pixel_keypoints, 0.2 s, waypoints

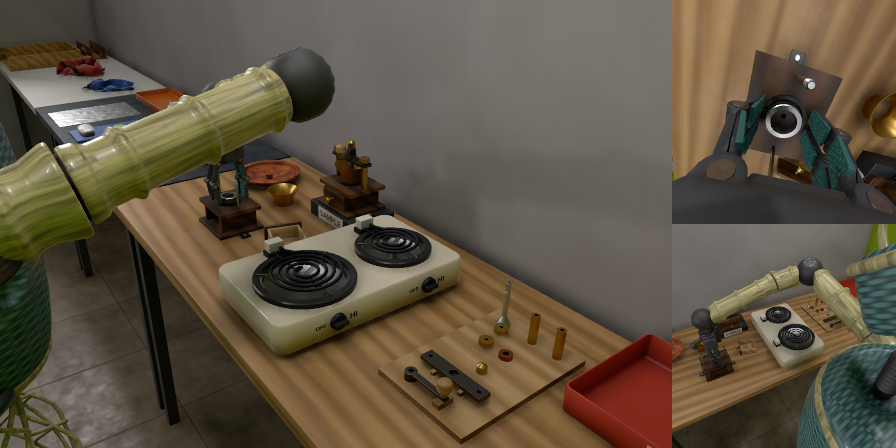R -268 -80 1472, 1 89 45, 83 -26 50, 59. Base. Camera 667, -1 -90 -44

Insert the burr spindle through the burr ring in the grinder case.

R388375496378449496407438496 B500500500
